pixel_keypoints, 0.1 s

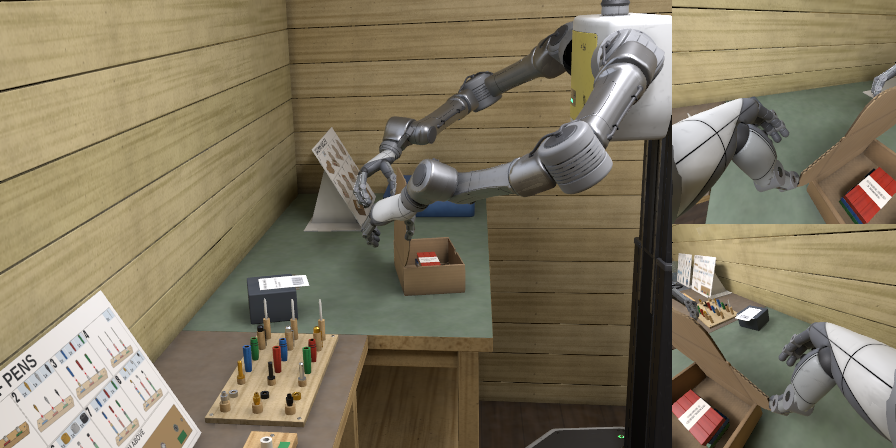R 121 -68 2190, 19 94 -30, -97 12 -22, 57, tips 12 13 134, 25 86 136, 7 86 135, -11 87 131. L 130 24 1874, 14 63 76, 98 0 -18, 57, tips 12 -13 134, 25 -86 135, 6 -86 135, -11 -87 131. Base. Camera 720, -5 -96 -27

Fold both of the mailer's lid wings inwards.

R538403500558460497537464498t500503500i500500500r500499500 L554465501573512504546512502t500498500i500501500m500500500r500500500 B500500500
